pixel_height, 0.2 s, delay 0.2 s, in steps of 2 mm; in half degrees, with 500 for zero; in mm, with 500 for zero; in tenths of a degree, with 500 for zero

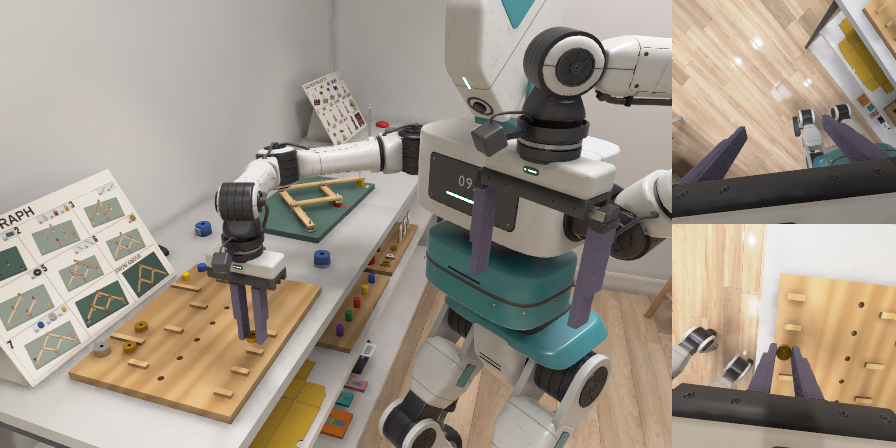R -160 576 758, 0 100 0, -93 0 37, 25. L 220 335 523, 0 100 0, -57 0 82, 128. Base. Camera 1442, -1 43 90, 100 2 0

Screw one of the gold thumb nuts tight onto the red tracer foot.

R250317449500500500476 L524286553 B500500500
